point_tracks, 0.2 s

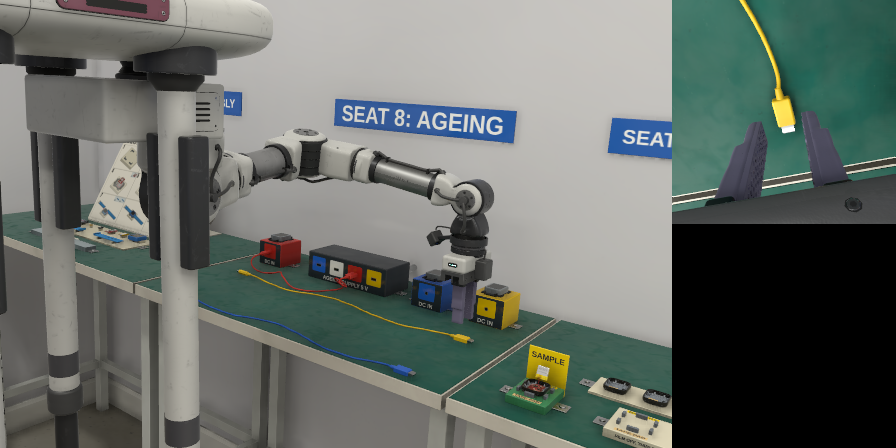R 240 171 1256, -4 98 19, 62 -13 78, 29. Base. Camera 466, 5 -98 -21
0: (466.8, 251.8, 1.233)
1: (455.6, 316.4, 1.237)
2: (467.8, 310.4, 1.275)
base: (0.000, 0.000, 0.000)

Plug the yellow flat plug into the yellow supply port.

0: (465.6, 264.1, 1.237)
1: (454.5, 328.4, 1.241)
2: (466.7, 322.0, 1.280)
